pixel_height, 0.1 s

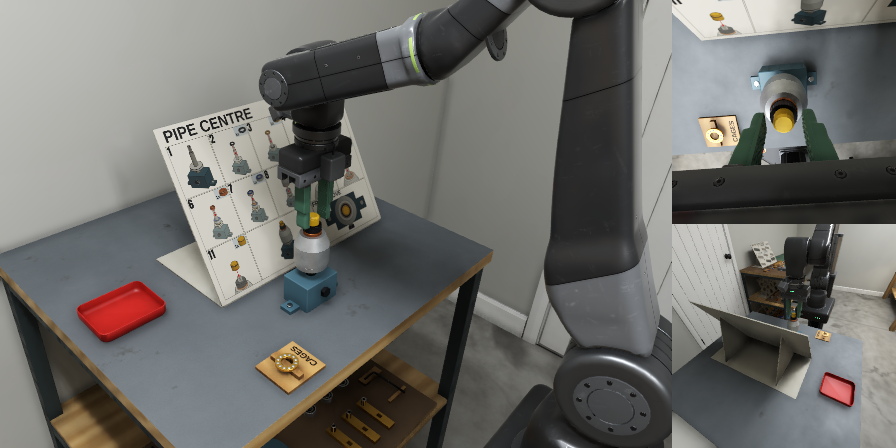R -11 436 755, 0 100 0, 67 0 74, 35. Base. Camera 598, 3 51 86, 100 -5 0

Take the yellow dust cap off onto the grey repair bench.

R313214162500499500465 B500500500
